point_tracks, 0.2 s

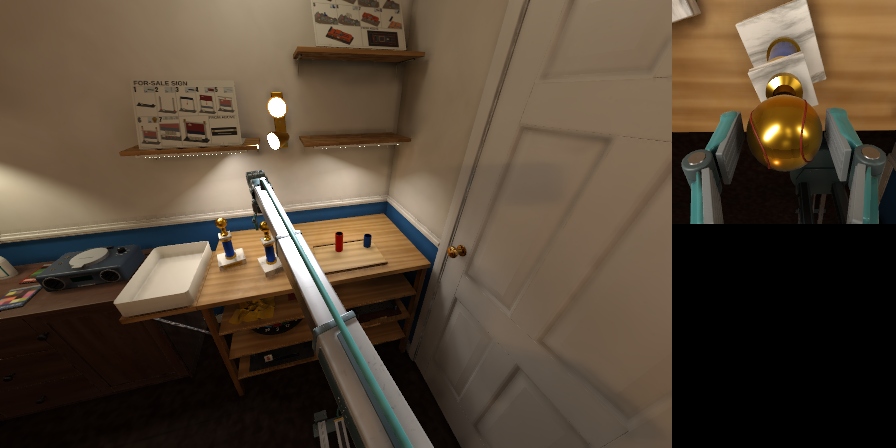R -332 10 1048, 0 86 50, 96 -14 23, 60. Camera 783, 0 -86 -50
0: (259.6, 201.8, 0.987)
1: (255.1, 226.4, 1.038)
2: (272.8, 224.0, 1.057)

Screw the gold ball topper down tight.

0: (259.6, 201.8, 0.987)
1: (259.6, 225.8, 1.043)
2: (268.4, 224.6, 1.052)
